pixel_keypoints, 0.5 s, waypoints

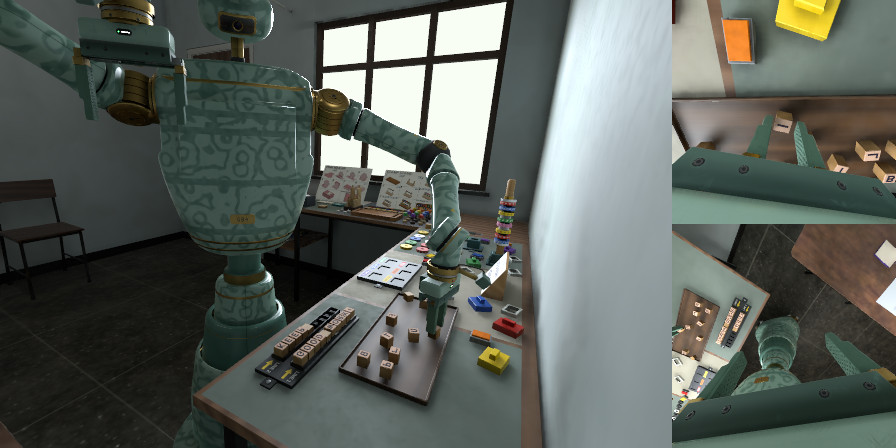R -303 -168 491, -4 97 25, -96 3 -27, 110. L 231 234 747, -4 97 26, -67 16 -72, 31. Base. Camera 437, 4 -97 -24

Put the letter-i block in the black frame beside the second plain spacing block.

R293205500 L603583505591660505601648505 B500500500
